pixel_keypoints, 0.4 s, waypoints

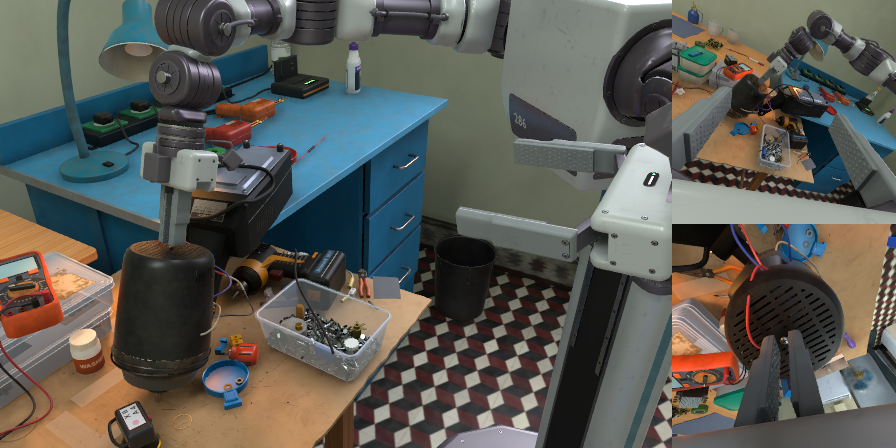R -229 32 803, -13 98 17, 79 21 -58, 11. L 142 -33 491, -78 -18 60, 58 -56 59, 104. Camera 639, -1 -87 -49

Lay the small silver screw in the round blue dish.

R343410501331534504340541497 L820477500692389500632503500
